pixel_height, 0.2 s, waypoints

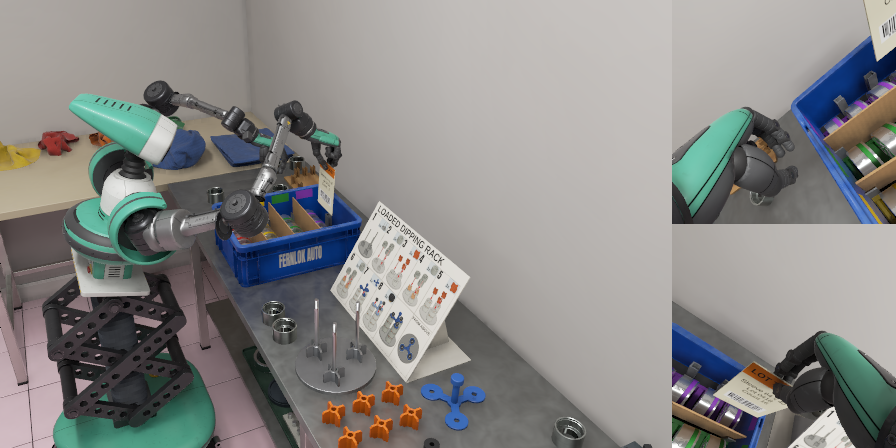R -15 745 1696, 10 99 3, 90 -10 42, 0, tips 15 40 124, 24 51 125, 7 52 125, -10 43 56, -22 42 51. L -191 848 1889, 10 99 3, -94 10 -33, 18, tips 15 -30 124, 24 -63 125, 6 -63 126, -10 -40 66, -22 -39 59. Base. Camera 1059, 1 49 87, 100 -1 0

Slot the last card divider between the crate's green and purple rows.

R332159308502500496500t503519492i497491497m499491495r500499500l501500501 L263158229500509505499t500500500i500500500m500500500r500500500l500500500 B500500500
